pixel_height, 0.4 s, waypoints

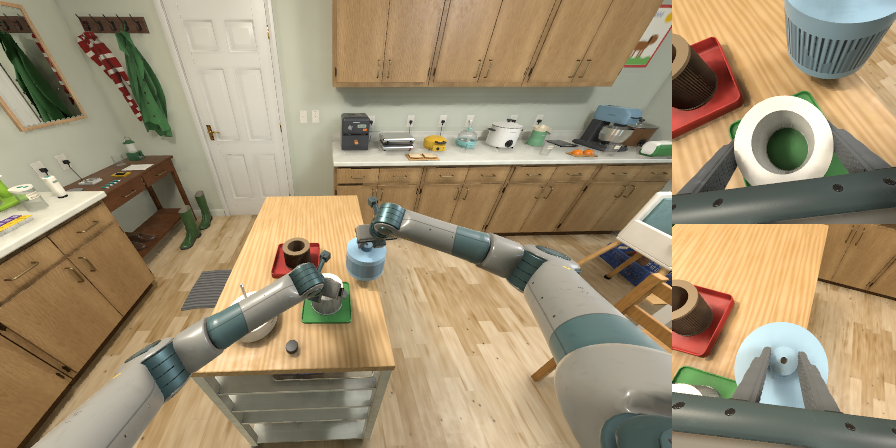R 114 537 634, -10 81 57, 99 1 16, 40. L -30 651 514, 17 83 54, 95 0 -31, 112. Base. Camera 703, 0 58 82, 100 0 0

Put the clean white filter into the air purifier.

R366243166500500500460 L321279110500497500496 B500500500
